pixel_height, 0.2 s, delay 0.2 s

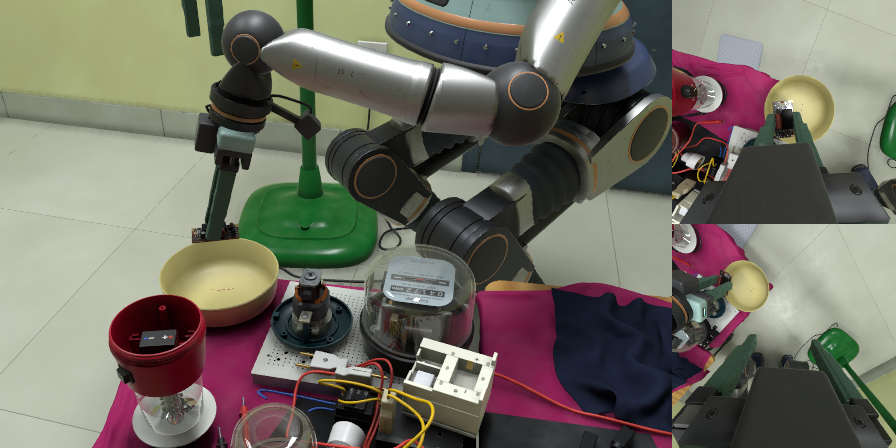R -174 268 851, 0 100 0, -50 0 87, 80. L -152 442 670, -28 96 -6, -19 1 98, 25. Camera 586, 0 55 83, 100 0 0

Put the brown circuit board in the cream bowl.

R204035318500500500500 L225263058500506500493
